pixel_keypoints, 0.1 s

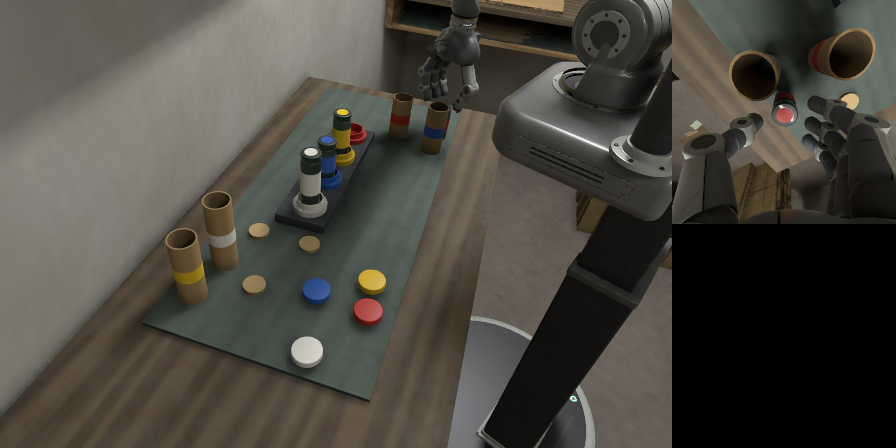R 283 -326 1266, -5 74 67, -56 -58 59, 57, tips 0 -41 176, 30 39 178, 0 39 178, -30 39 178. Base. Camera 720, 5 -74 -67

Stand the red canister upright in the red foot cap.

R617252510616327512599311507t500509500i500491500m500491500r500491500 B500500500
